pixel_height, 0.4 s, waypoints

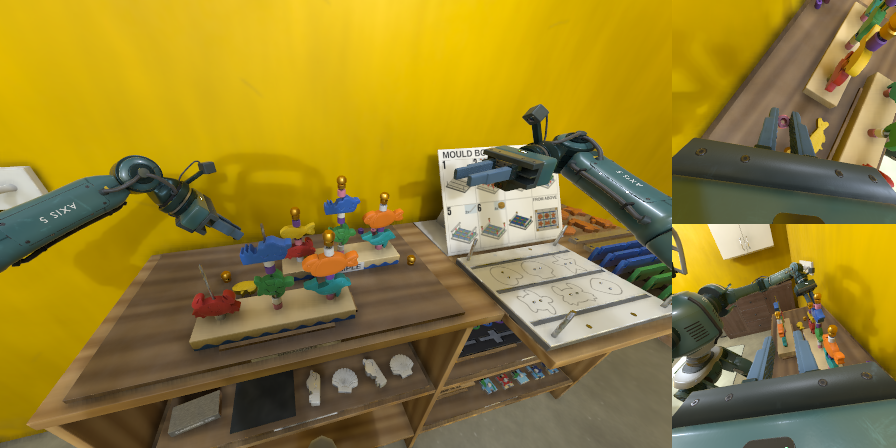R 246 140 404, -97 15 -19, -20 0 98, 27. L -240 293 449, 51 79 35, 55 1 -83, 16. Base. Camera 412, 0 52 86, 100 0 0

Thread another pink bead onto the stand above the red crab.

R467175272 L218236161499490500497 B500500500
